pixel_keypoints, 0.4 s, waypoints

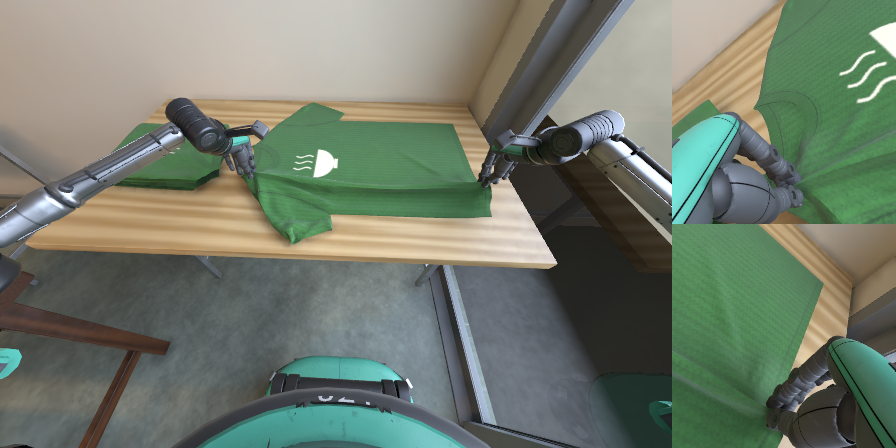R 380 -111 570, 1 59 81, 5 -81 59, 0, tips 16 40 125, 22 53 126, 6 54 126, -13 46 122, -27 49 109. L -228 -139 594, 0 58 82, 6 81 -58, 0, tips 16 -38 126, 22 -52 126, 9 -52 126, -13 -47 121, -28 -49 109. Base. Head 3 46. Camera 1261, -1 -58 -81

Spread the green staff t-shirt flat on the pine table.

R683344471653416479650408479t506544473i497473486m499486492r500500500l500501500 L394333474411404481413397481t506453472i496527486m496514492r500500500l500500500 B500500500
